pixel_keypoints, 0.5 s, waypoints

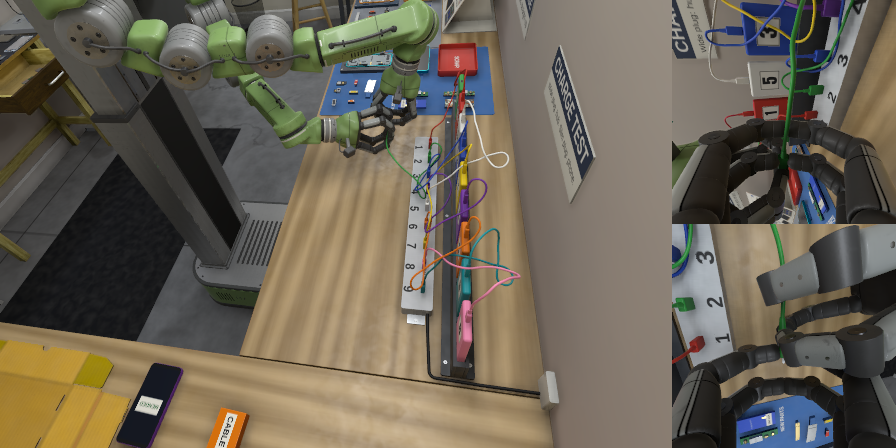R 141 -270 1006, -10 57 81, -98 -21 2, 2, tips 19 -9 130, 18 9 131, -18 5 128, -18 -5 129. L 145 -233 969, 99 -2 13, -9 59 81, 0, tips 19 6 129, 18 -3 129, -18 -12 130, -18 12 130. Base. Camera 756, -14 -61 -78

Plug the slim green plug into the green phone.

R564284500558345500548343500t500495500i500503501m500504501r500496501 L509360500t500480483i500530471m500531473r500468473 B500500500
